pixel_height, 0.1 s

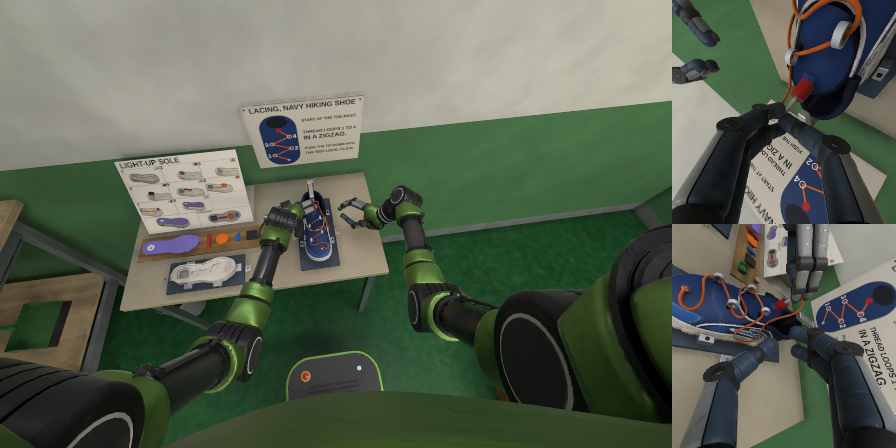R 28 826 526, -84 37 40, -9 -82 57, 13, tips 0 -16 145, 12 14 146, -12 14 147. L -91 823 558, 53 50 68, -80 57 20, 0, tips 0 3 144, 12 -7 148, -12 -2 146. Base. Head -8 60. Camera 1003, 0 87 50, 100 0 0

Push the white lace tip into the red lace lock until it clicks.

R343211177500500500500t500500500i500500500m500500500 L310204170499500501500t500485492i500517492m500511494 B500500500
